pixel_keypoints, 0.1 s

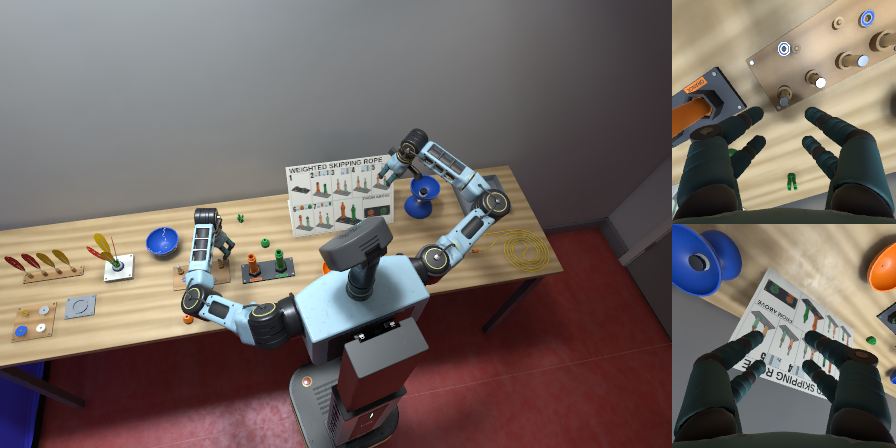R 196 -174 1578, -23 37 90, -69 59 -41, 42, tips 19 -29 131, 19 29 131, -19 29 131, -19 -29 131. L -433 100 1638, -3 54 84, -95 -28 15, 42, tips 19 29 131, 19 -29 131, -19 -29 131, -19 29 131. Base. Camera 1541, 4 -54 -84

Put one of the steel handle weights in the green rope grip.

R565401500558420499549432501i500500500m500500500r500500500 L378516507377537506392545507m500500500r500500500 B500500500
